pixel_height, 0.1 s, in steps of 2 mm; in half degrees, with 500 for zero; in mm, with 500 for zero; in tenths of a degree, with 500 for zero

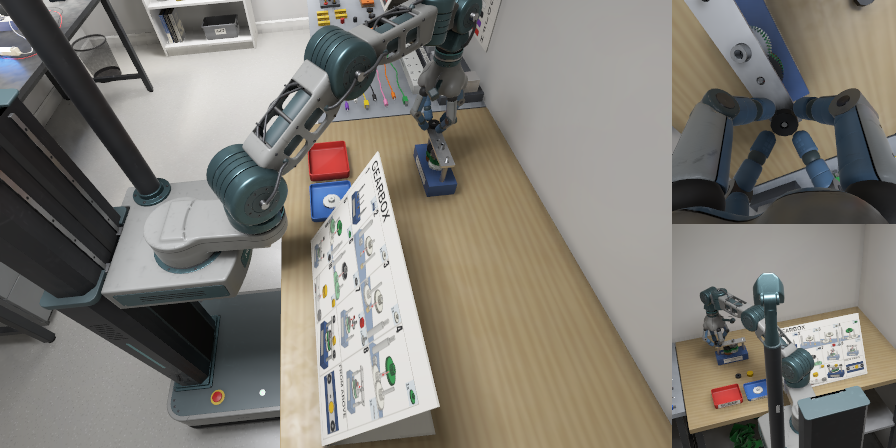R 221 575 755, 0 100 0, -36 0 93, 33, tips 0 -26 157, 27 0 158, 0 27 158, -27 0 157. Base. Camera 1553, -4 80 60, 100 5 0

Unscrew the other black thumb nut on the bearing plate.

R434120489500556500501t500500500i500500500m500501500r500500500 B500500500
